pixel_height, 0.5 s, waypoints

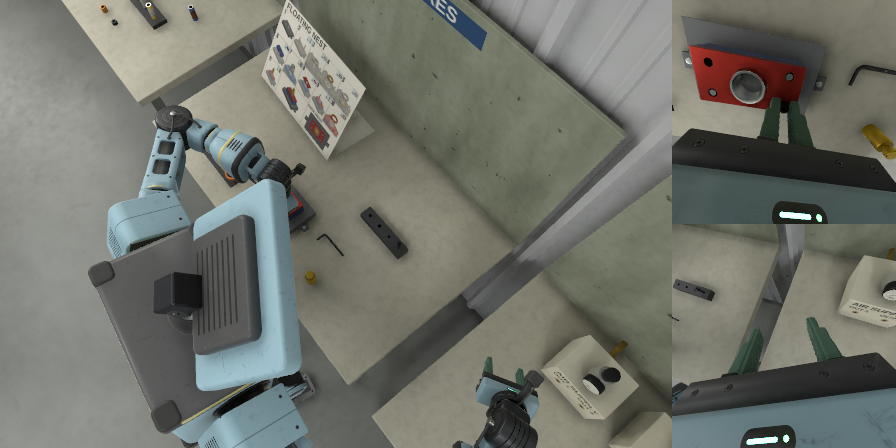R 326 1114 82, 24 76 60, 93 0 -37, 58. L -203 1310 559, 0 100 -1, 57 -1 -82, 12. Base. Camera 1390, -4 93 36, 100 4 0

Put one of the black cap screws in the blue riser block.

R503368276500500501500 L285208077500626498495 B500500500
